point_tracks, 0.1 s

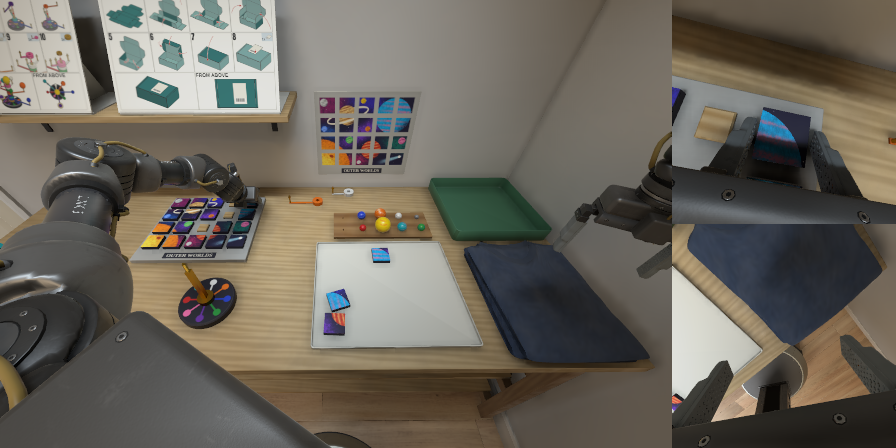R 462 56 434, 0 73 68, 88 33 -35, 110. L -318 -86 932, 0 12 99, 100 0 0, 56. Base. Head 29 43. Camera 608, 0 -73 -68
0: (662.3, 200.5, 0.353)
1: (556.2, 242.1, 0.457)
2: (649.9, 269.9, 0.412)
10: (237.2, 192.1, 0.812)
11: (259.8, 199.9, 0.932)
12: (239.4, 200.0, 0.931)
base: (0.000, 0.000, 0.000)
head: (0.498, 0.751)

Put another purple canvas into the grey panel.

0: (662.2, 200.5, 0.353)
1: (556.1, 242.0, 0.457)
2: (649.8, 269.9, 0.412)
10: (236.7, 192.0, 0.811)
11: (259.4, 199.9, 0.930)
12: (239.0, 199.9, 0.930)
